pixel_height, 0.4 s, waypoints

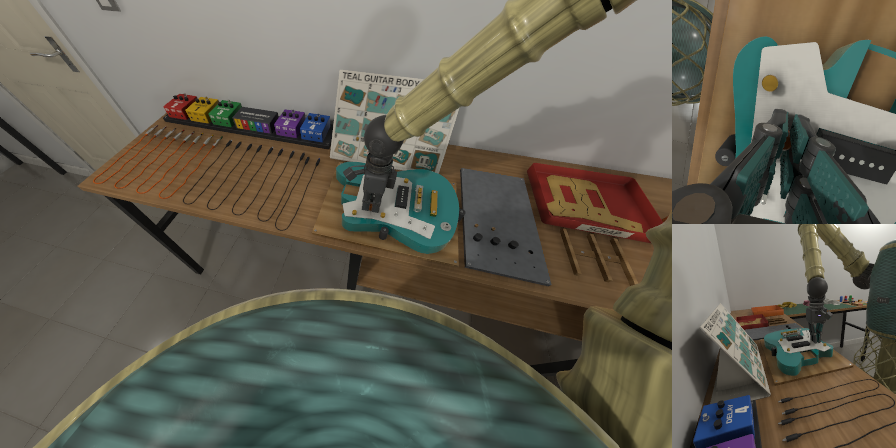R 105 550 456, 0 100 0, 25 0 97, 6. Base. Head 7 55. Camera 637, 0 82 57, 100 0 0

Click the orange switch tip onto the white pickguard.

R370207070500500500494 B500500500 E500500
